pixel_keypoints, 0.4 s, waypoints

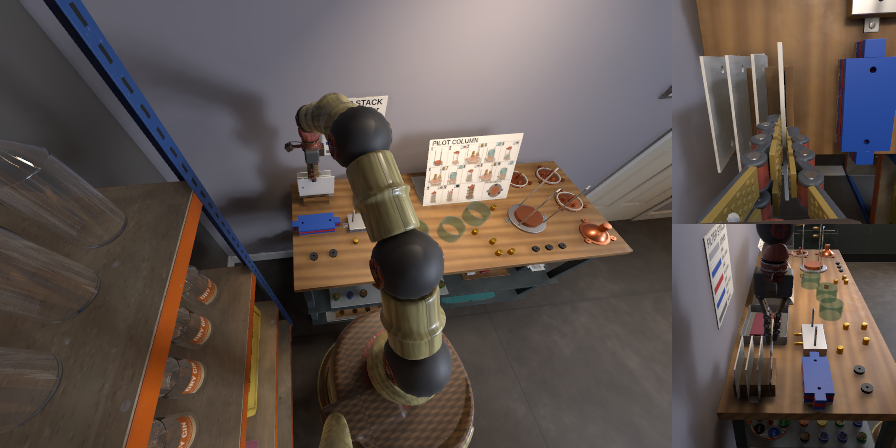R -93 -195 1019, -2 51 86, 13 85 -50, 3. Base. Camera 924, 0 -55 -83

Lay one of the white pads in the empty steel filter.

R500435442496443458496447469 B500500500
